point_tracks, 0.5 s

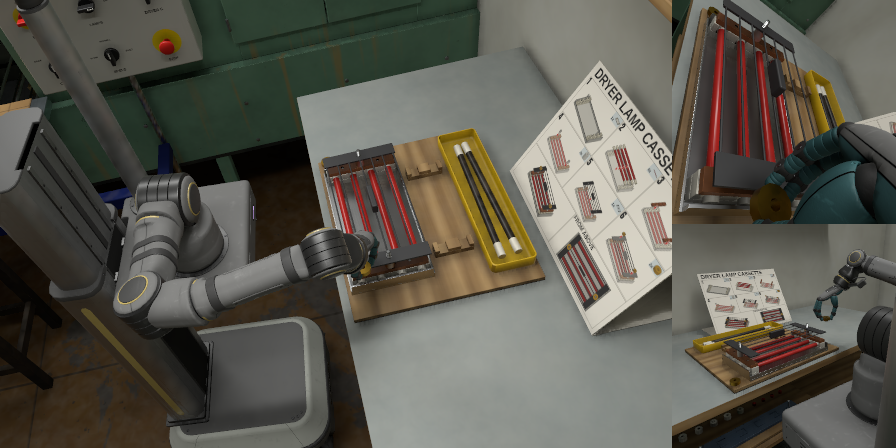R 49 78 1066, 14 62 78, 46 -73 50, 22, tips 12 21 104, 20 56 106, 5 56 105. Base. Camera 1009, -13 -62 -78
0: (354.6, 225.4, 0.973)
1: (356.8, 275.0, 1.056)
2: (366.9, 257.3, 1.077)
3: (0.012, 0.021, 0.104)
4: (0.020, 0.056, 0.106)
5: (0.005, 0.056, 0.105)
base: (0.000, 0.000, 0.000)

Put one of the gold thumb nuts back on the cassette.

0: (380.1, 199.6, 0.994)
1: (387.2, 247.2, 1.079)
2: (383.0, 235.9, 1.096)
3: (0.015, 0.037, 0.100)
4: (0.019, 0.046, 0.103)
5: (0.005, 0.051, 0.103)
